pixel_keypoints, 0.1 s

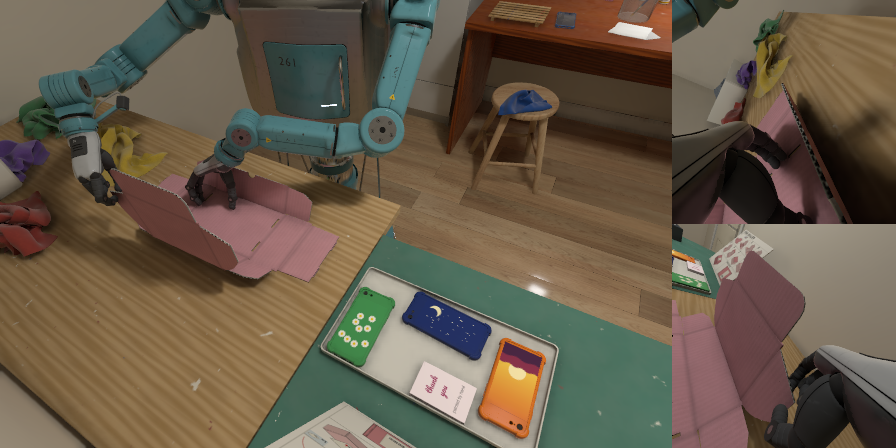R -449 -55 801, 23 70 68, 10 68 -73, 6, tips 18 33 106, 18 65 108, 6 44 65. L -291 -56 939, -3 85 53, 96 17 -21, 70, tips 13 -4 124, 19 -90 125, 4 -88 125. Base. Camera 664, -6 -66 -75

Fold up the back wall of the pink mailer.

R240396497282454510279475493t498486501i497518498m500499507 L376405511399477512369468511t503499501i502501501m500500500 B500500500
